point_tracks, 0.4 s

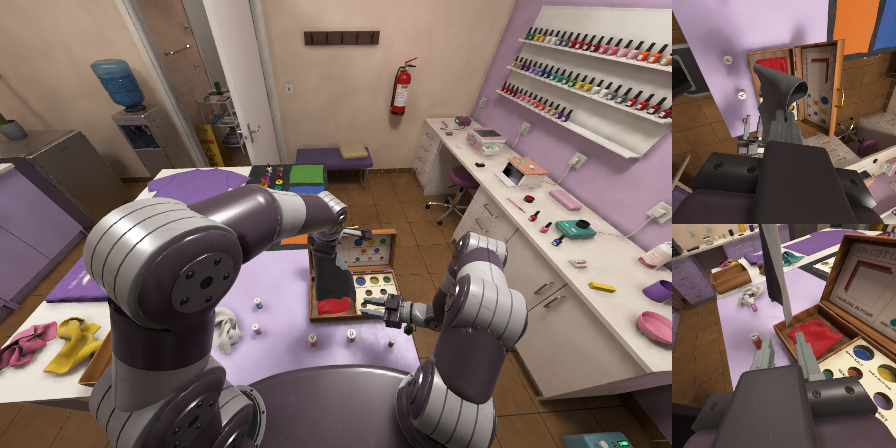R 104 285 775, -88 3 47, 34 -67 67, 32. L -21 79 630, -2 46 89, 25 -86 45, 3. Base. Camera 1756, 0 -71 -71
0: (400.5, 310.9, 0.718)
1: (363.3, 312.5, 0.757)
2: (367.0, 298.7, 0.792)
10: (327.1, 233.5, 0.523)
11: (328.7, 247.6, 0.635)
12: (326.6, 254.9, 0.625)
base: (0.000, 0.000, 0.000)

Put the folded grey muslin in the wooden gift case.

0: (398.6, 313.5, 0.761)
1: (362.3, 313.0, 0.781)
2: (365.0, 300.2, 0.814)
10: (327.2, 233.3, 0.524)
11: (328.9, 247.0, 0.636)
12: (326.5, 255.2, 0.625)
